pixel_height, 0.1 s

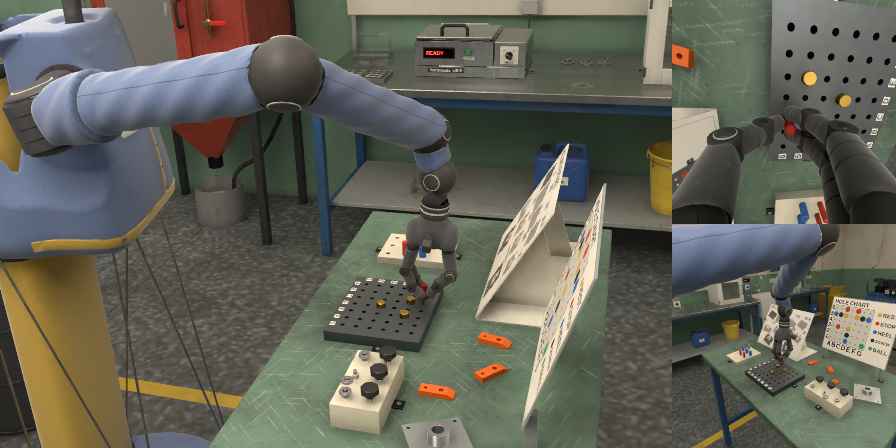R 144 880 1557, -10 99 3, -94 -11 32, 0, tips 0 -11 176, 15 9 178, -15 11 178. Base. Camera 945, -3 42 91, 100 6 0

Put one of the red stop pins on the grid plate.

R426289061500500500500t500502499i500498499m500497499 B500500500
